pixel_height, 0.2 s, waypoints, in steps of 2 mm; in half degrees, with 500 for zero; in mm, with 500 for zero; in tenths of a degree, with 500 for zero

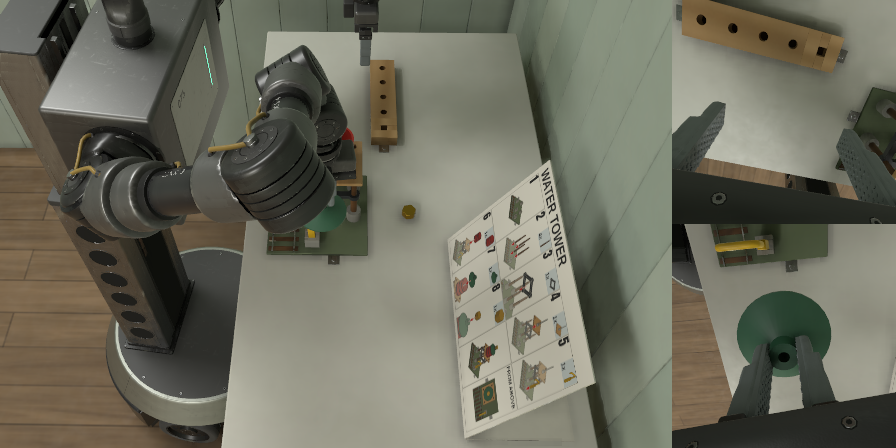R -30 959 727, 0 100 0, 99 0 12, 21. L 56 997 1168, 0 100 0, 0 0 -100, 95. Base. Camera 1989, 0 82 57, 100 0 0

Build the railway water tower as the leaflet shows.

R324162527501500500479 L363042496500500500500 B500500500
